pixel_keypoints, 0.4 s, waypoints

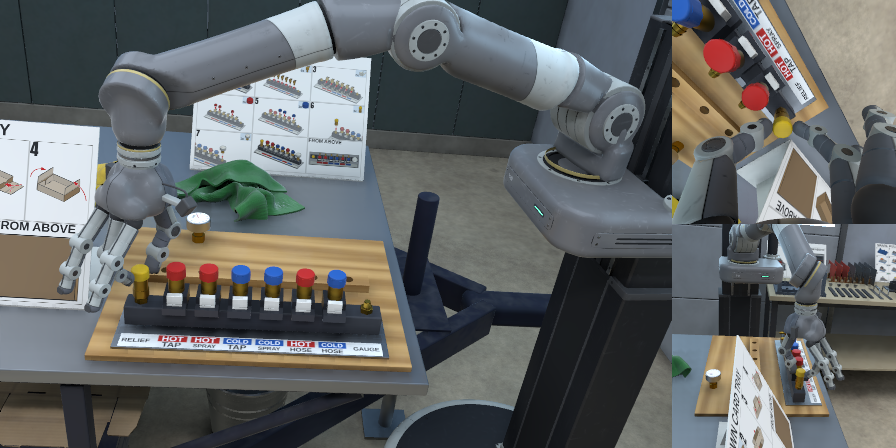R -302 66 1015, -14 88 45, -55 31 -77, 26, tips 0 -27 176, 30 107 170, 0 22 178, -30 106 169. Camera 707, 10 -86 -49

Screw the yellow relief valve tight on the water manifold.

R301457501305551504303576496t500499500i500501500m500503500r500502499
